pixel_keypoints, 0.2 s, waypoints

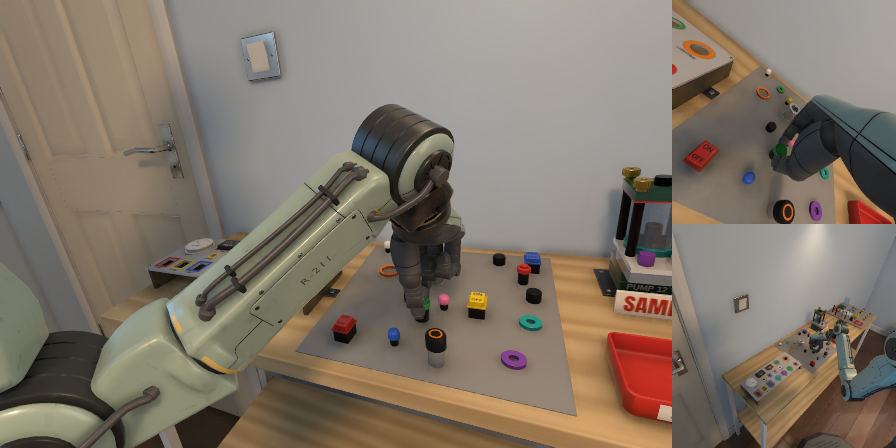R 121 104 510, 12 93 36, 42 -37 83, 9, tips 20 35 148, 21 75 150, 8 53 81, -13 49 72. Camera 333, -12 -93 -35

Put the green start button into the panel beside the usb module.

R575453485577581493581571478t501511497i502488496m500500497r500501498
